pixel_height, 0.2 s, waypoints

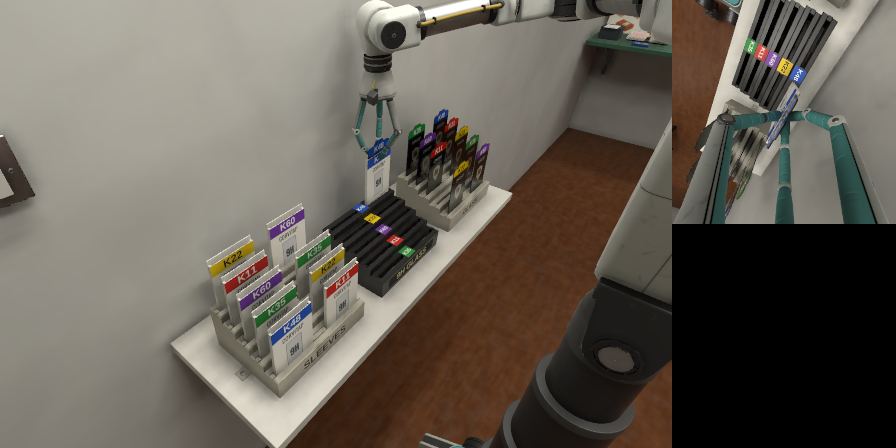R 102 460 889, 6 100 1, -74 4 67, 3, tips 0 -10 199, 6 4 198, -3 4 198. Base. Camera 698, 0 60 80, 100 0 0

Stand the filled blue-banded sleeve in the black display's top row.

R377155232499500502498t500515494i494492497m509485494 B500500500
